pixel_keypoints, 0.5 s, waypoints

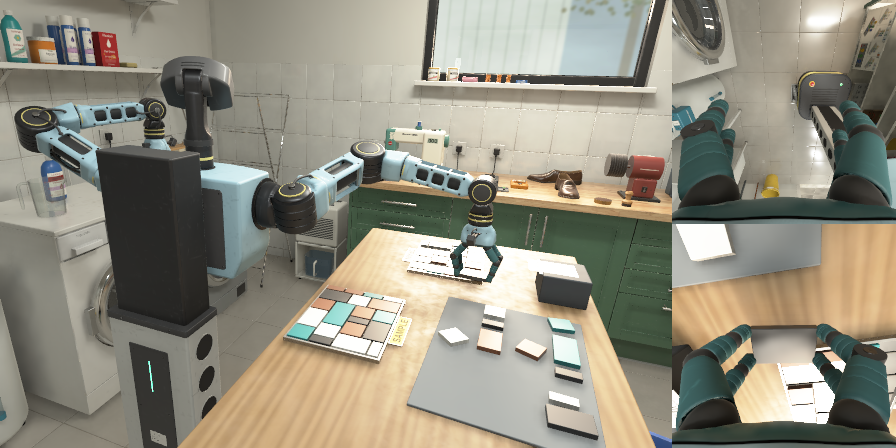R 366 126 1113, 0 95 30, -86 -15 49, 65, tips 19 -40 131, 19 41 131, -19 41 131, -19 -40 131. L -569 -141 1358, -4 95 32, 94 15 -32, 112, tips 19 66 131, 19 -66 131, -19 -66 131, -19 66 131. Base. Camera 522, 3 -95 -32

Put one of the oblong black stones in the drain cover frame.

R634498579643560586618556568t500517498i500472495m500474496r500526496 L320377500340437500307430500 B500500500
